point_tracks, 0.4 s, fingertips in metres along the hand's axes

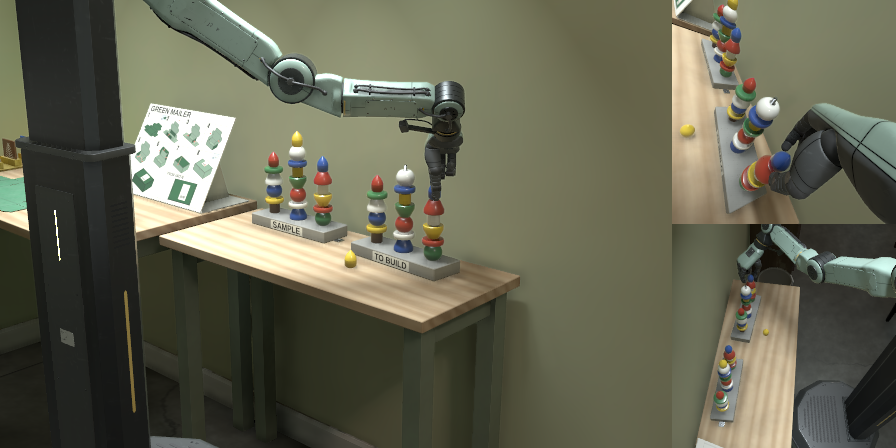R 237 -82 2139, 1 96 28, 7 -28 96, 25, tips 19 26 148, 19 87 150, 8 53 89, -13 49 80. Camera 738, 0 -96 -28
0: (435.4, 139.1, 2.105)
1: (434.6, 191.1, 2.117)
2: (434.0, 186.5, 2.160)
3 thumb: (0.019, 0.026, 0.148)
4 index: (0.019, 0.087, 0.150)
5 middle: (0.008, 0.053, 0.089)
6 ring: (-0.013, 0.049, 0.080)

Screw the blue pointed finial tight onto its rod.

0: (435.4, 139.2, 2.105)
1: (435.2, 191.2, 2.117)
2: (432.5, 186.6, 2.160)
5 middle: (0.007, 0.053, 0.089)
6 ring: (-0.013, 0.049, 0.079)
